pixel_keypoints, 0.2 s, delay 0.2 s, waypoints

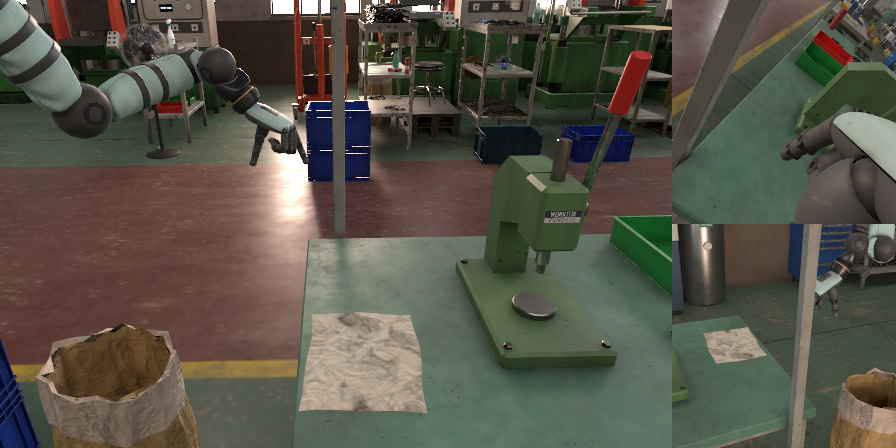R -126 -142 1108, 1 91 42, 100 -2 1, 72, tips 15 -12 123, 26 105 125, 5 43 74, -11 40 66, -27 38 60. Base. Camera 1409, -1 -91 -42

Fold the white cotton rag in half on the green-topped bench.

R462319478445402479483401479t500500500i500499500m500500500r500500500l500500501 B501500500
